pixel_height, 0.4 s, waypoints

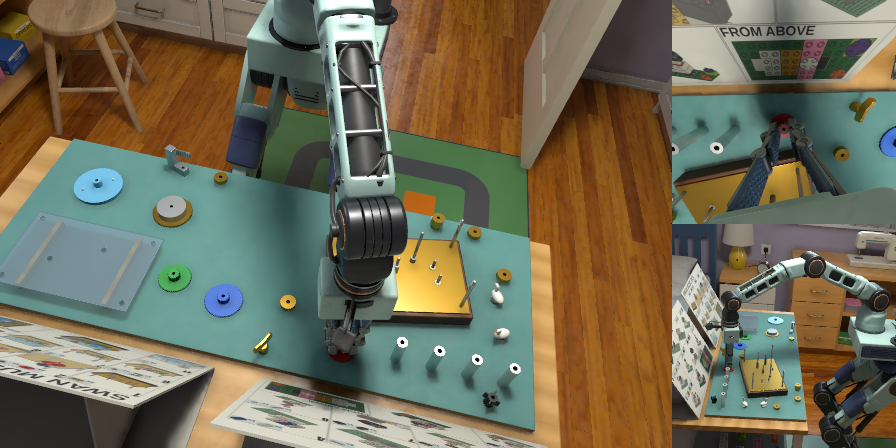R 77 733 350, -1 100 -1, -100 -1 -4, 17. Base. Camera 772, 7 79 61, 100 -9 0

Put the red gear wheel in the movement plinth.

R343339045500500500484
